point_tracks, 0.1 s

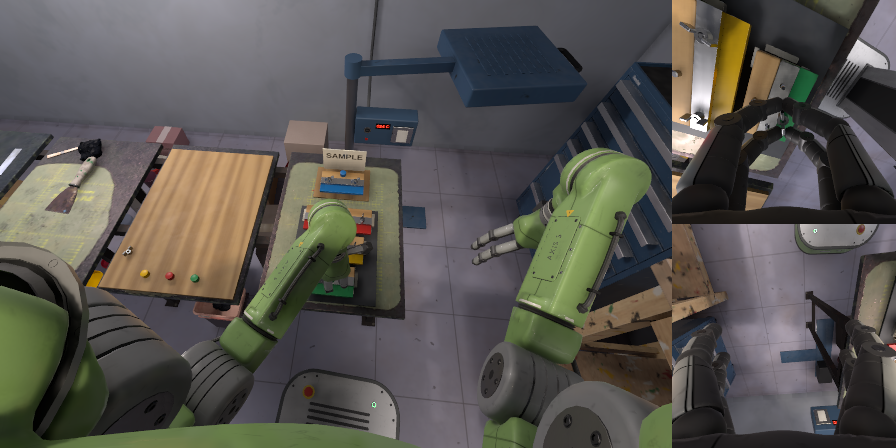R 374 72 634, 0 53 85, -99 -14 9, 126, tips 18 -74 147, 18 74 147, -18 74 147, -18 -74 147. L -9 136 748, 0 53 85, 25 82 -52, 0, tips 19 4 146, 18 -8 147, -18 -8 146, -18 8 146. Base. Camera 780, 0 -53 -85
0: (545.5, 227.8, 0.532)
1: (548.0, 262.5, 0.627)
2: (476.3, 251.9, 0.641)
3: (0.018, -0.074, 0.147)
4: (0.018, 0.074, 0.147)
5: (-0.018, 0.074, 0.147)
6: (-0.018, -0.074, 0.147)
10: (330.8, 256.2, 0.647)
11: (332.4, 281.0, 0.743)
12: (330.4, 273.6, 0.754)
13: (0.019, 0.004, 0.146)
14: (0.018, -0.008, 0.147)
15: (-0.018, -0.008, 0.146)
16: (-0.018, 0.008, 0.146)
base: (0.000, 0.000, 0.000)

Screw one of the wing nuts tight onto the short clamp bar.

10: (334.3, 255.1, 0.649)
11: (335.4, 280.0, 0.745)
12: (333.4, 272.7, 0.755)
13: (0.019, -0.002, 0.143)
14: (0.018, 0.001, 0.142)
15: (-0.018, -0.001, 0.143)
16: (-0.018, 0.000, 0.143)
